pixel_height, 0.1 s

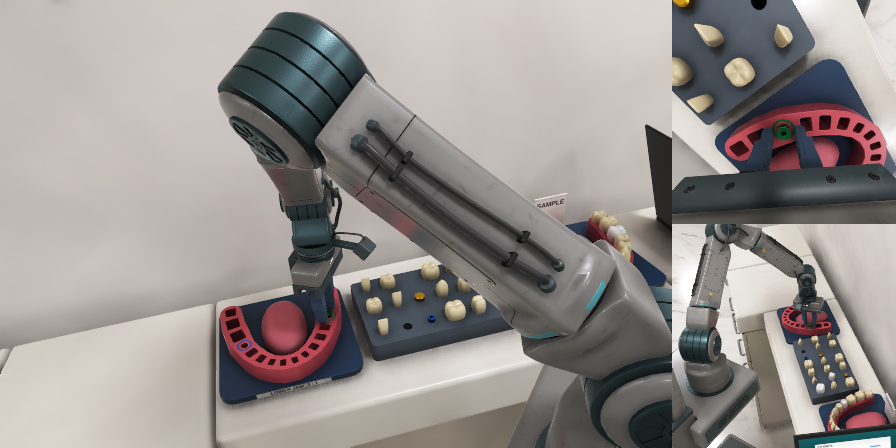R -83 565 656, -1 100 1, -32 1 -95, 27. Base. Camera 627, -6 52 85, 99 11 0

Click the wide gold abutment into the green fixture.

R324303074499499500505 B500500500
